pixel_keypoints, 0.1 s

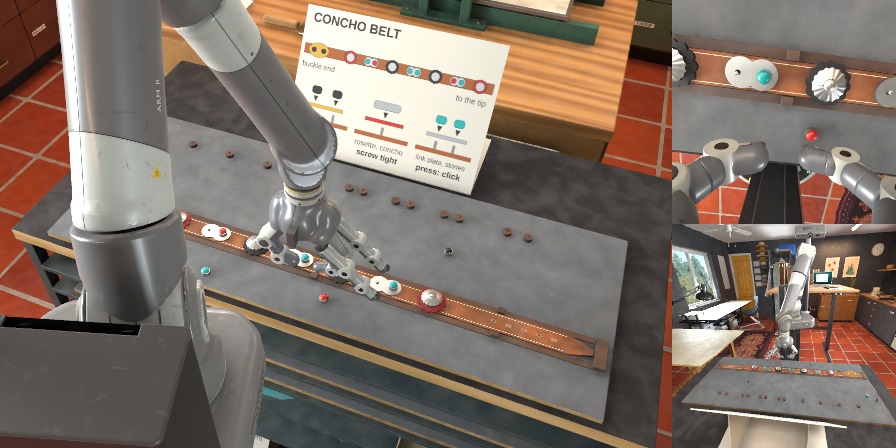R -50 72 1143, -1 68 73, 95 23 -20, 24, tips 0 -25 158, 30 125 157, 0 22 160, -30 125 157. Base. Camera 958, 1 -69 -73

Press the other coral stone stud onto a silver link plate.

R482513501474576503492590498t500501499i500500501m500500500r500500500 B500500500
